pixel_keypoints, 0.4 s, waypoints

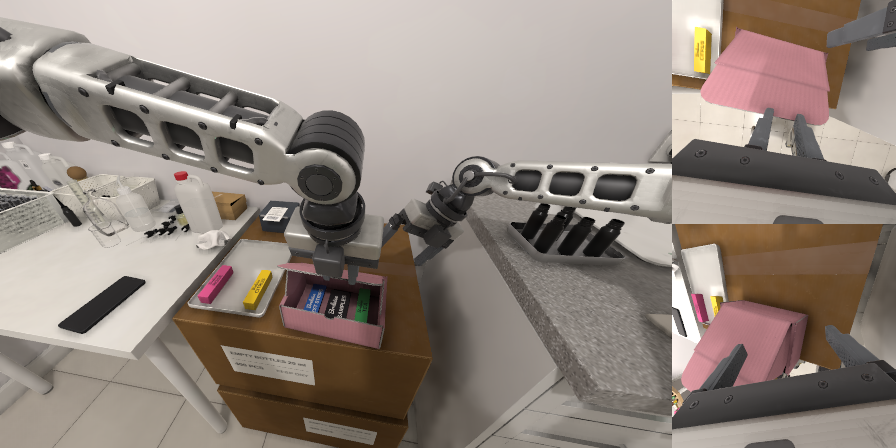R 139 64 490, -45 68 58, 89 29 35, 110. L 6 78 352, 7 64 77, 98 12 -19, 30. Base. Camera 1206, 0 -83 -55

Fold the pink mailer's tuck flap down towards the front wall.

R554486606500528576544551576 L497501504 B500500500
